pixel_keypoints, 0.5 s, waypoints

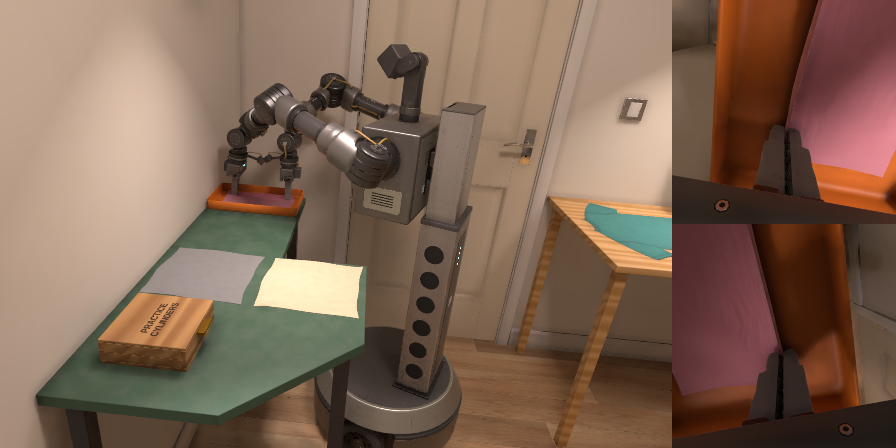R -180 -104 1759, -7 92 40, 8 -39 92, 2. L -381 -124 1768, -18 90 40, -7 39 -92, 2. Base. Camera 642, 7 -91 -40

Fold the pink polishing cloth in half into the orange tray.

R452411500451459497452454503 L401404500398452497399448503 B500500500
